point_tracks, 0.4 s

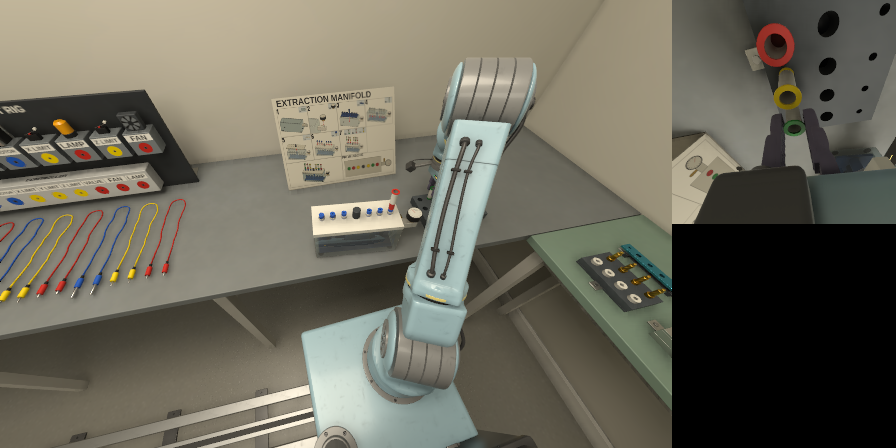R 318 -122 778, -1 62 79, 20 77 -61, 20. Base. Head -15 52. Camera 607, 0 -62 -79
0: (443.9, 156.1, 0.684)
1: (427.9, 182.6, 0.790)
2: (433.2, 190.6, 0.766)
base: (0.000, 0.000, 0.000)
head: (-0.262, 0.906)

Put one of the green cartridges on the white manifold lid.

0: (446.5, 149.7, 0.666)
1: (431.1, 179.6, 0.766)
2: (433.9, 183.7, 0.754)
